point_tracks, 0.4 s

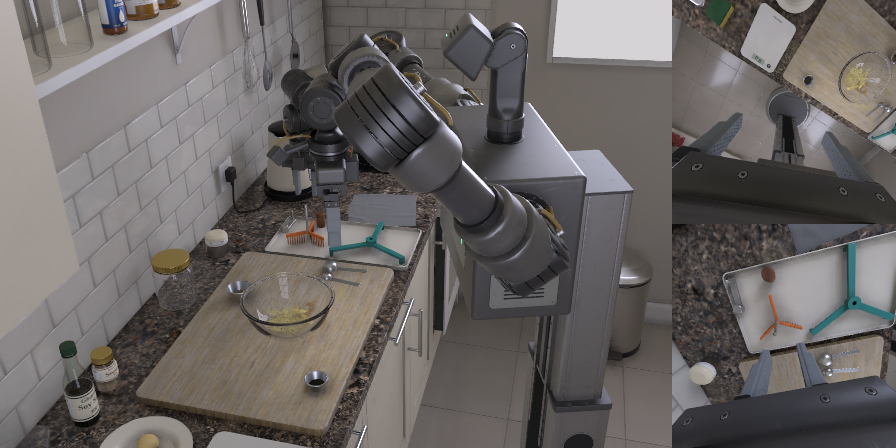R -78 -90 2016, 5 88 48, 96 8 -26, 35. L -5 -5 1256, 5 88 48, -4 -48 88, 110. Base. Camera 1063, -5 -88 -48
0: (302.2, 147.5, 1.959)
1: (295.7, 188.4, 2.024)
2: (315.5, 189.9, 2.009)
10: (328.5, 153.5, 1.199)
11: (331.1, 202.2, 1.313)
12: (333.6, 239.5, 1.199)
base: (0.000, 0.000, 0.000)

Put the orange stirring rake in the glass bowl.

0: (300.6, 149.0, 1.982)
1: (294.1, 188.8, 2.049)
2: (313.1, 191.2, 2.031)
10: (328.5, 153.8, 1.198)
11: (331.1, 202.4, 1.313)
12: (333.6, 239.8, 1.199)
